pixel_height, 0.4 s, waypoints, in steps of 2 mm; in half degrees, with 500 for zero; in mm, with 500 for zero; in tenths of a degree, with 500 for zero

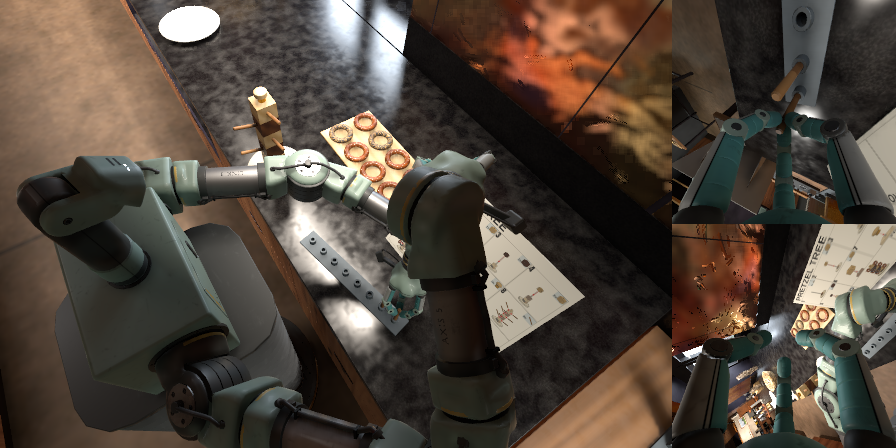R 189 460 350, 37 64 67, -74 64 -20, 33, tips 0 -25 146, 21 12 147, -21 13 147. L 164 897 269, -12 91 -40, 25 42 87, 6, tips 0 10 146, 10 -6 146, -10 -5 145. Base. Camera 1888, 1 87 50, 100 -1 0

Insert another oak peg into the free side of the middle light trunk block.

R454175714500500500499t500500499i500500500m499500499 L399309498500500500494t500492495i488507493m511506493 B500500500
